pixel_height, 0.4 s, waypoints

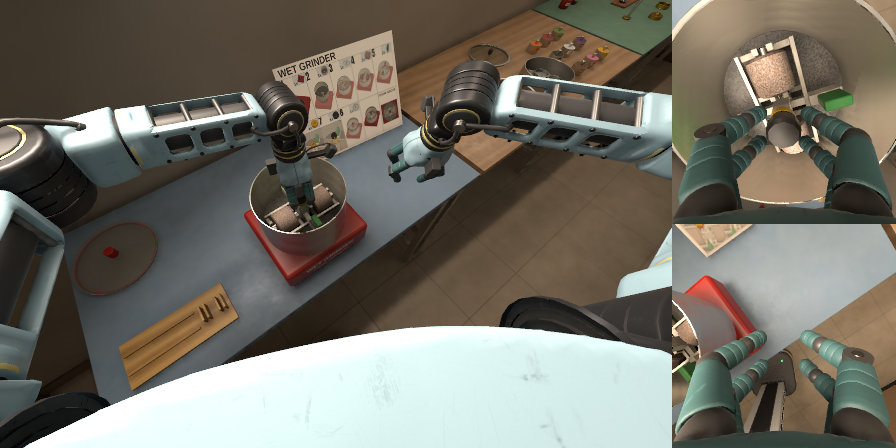R 158 422 366, -6 95 29, 100 5 3, 34, tips 18 -25 131, 19 25 131, -19 25 131, -19 -25 131. L -86 483 346, 0 100 0, 31 0 -95, 34, tips 18 25 131, 19 -25 131, -19 -28 130, -19 25 131. Base. Camera 677, 0 88 48, 100 0 0

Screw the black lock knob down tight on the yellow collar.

R408169255500499500501t500501500i500500500m500500500r500500500 L298193194501375500499t500499500i500500500m500503500r500499500 B500500500
